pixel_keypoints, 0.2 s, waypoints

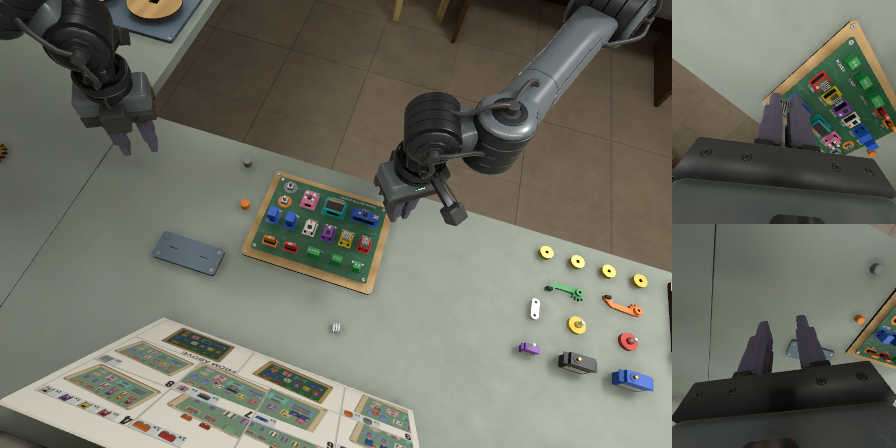R -316 -130 677, -8 45 89, 97 -17 17, 31. L 103 -23 706, -8 45 89, -94 26 -22, 11. Base. Camera 703, 8 -45 -89

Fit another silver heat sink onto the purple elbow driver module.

R274296500287381500320374500 L543417478525479485536479478 B500500500
